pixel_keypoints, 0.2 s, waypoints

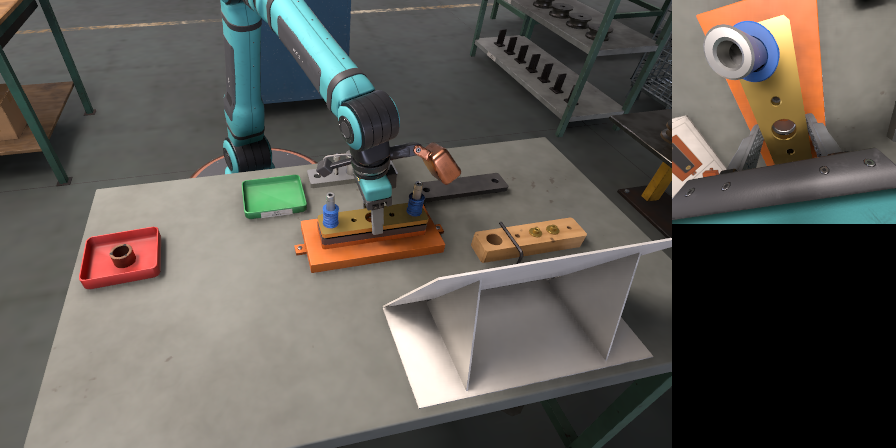R 75 -14 886, 9 71 70, -21 -68 71, 58. Camera 668, 1 -73 -69

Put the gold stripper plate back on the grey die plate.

R534417499542510494529466504
